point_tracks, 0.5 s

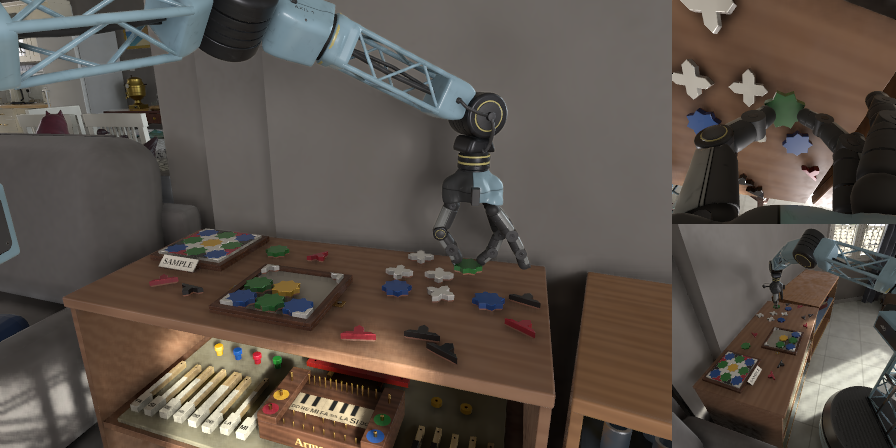R 269 61 932, 3 95 32, 99 2 -17, 27, tips 0 -23 176, 30 104 172, 0 27 179, -30 102 173. Base. Camera 422, -4 -95 -31
0: (470.5, 195.8, 0.894)
1: (455.2, 252.4, 0.936)
2: (479.0, 253.2, 0.928)
3: (0.000, -0.023, 0.176)
4: (0.030, 0.104, 0.172)
5: (0.000, 0.027, 0.179)
6: (-0.030, 0.102, 0.173)
base: (0.000, 0.000, 0.000)

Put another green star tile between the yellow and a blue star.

0: (408.3, 197.2, 0.876)
1: (399.5, 255.4, 0.915)
2: (415.8, 255.4, 0.911)
3: (0.000, -0.014, 0.173)
4: (0.030, 0.095, 0.176)
5: (0.000, 0.012, 0.174)
6: (-0.030, 0.097, 0.176)
